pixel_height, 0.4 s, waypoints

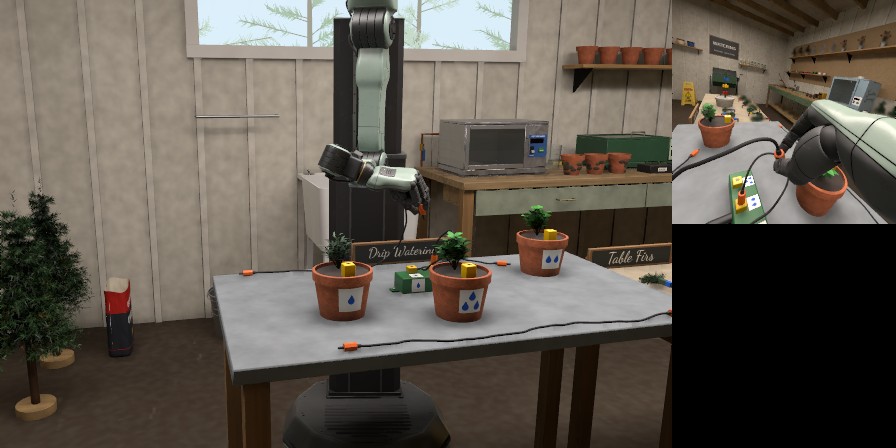R 223 303 1613, 53 80 28, 81 -39 -44, 2, tips 18 41 148, 21 70 150, 8 54 75, -14 51 67. Base. Camera 543, 0 21 98, 100 0 0

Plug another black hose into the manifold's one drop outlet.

R409231171526508519498t508539481i508462479m500500501r500500500 B500500500
